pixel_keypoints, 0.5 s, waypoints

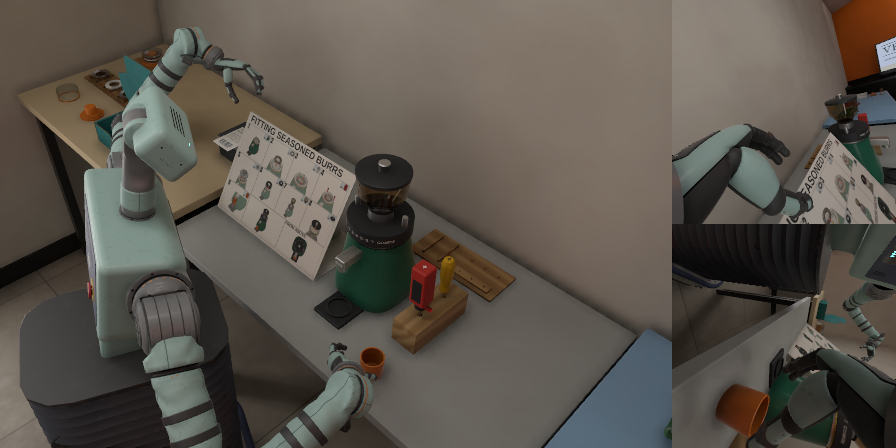R 44 299 1354, 54 13 83, -71 -47 53, 79, tips 13 -7 104, 18 85 106, 3 85 106. L -229 -333 1634, 34 93 13, -93 32 18, 49, tips 13 -8 105, 18 -70 106, 3 -70 105. Base. Camera 1193, 1 -76 -66

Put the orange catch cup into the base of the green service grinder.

R502709532546723531516687528t500500500i500500500m500500500 L394239500401312500422300501t500500500i500500500m500500500
